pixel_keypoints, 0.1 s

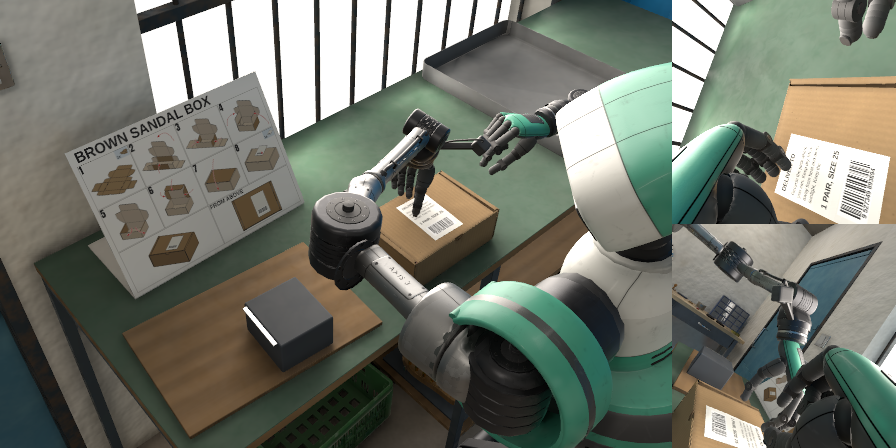R 301 -116 1392, -66 72 22, -61 -34 -72, 11, tips 15 28 124, 15 65 125, 7 44 74, -10 40 66, -22 39 60. L 156 -45 1399, -8 85 52, -5 52 -85, 49, tips 15 -14 124, 21 -78 125, 4 -80 125, -13 -80 121, -27 -82 109. Base. Camera 1867, 1 -73 -69

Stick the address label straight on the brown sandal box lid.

R705313503666386511658378516t500500499i501499500m500500500r500500499l500500500 L588377504585473501577446505t500501500i500498500m500500500r500500500 B500500500
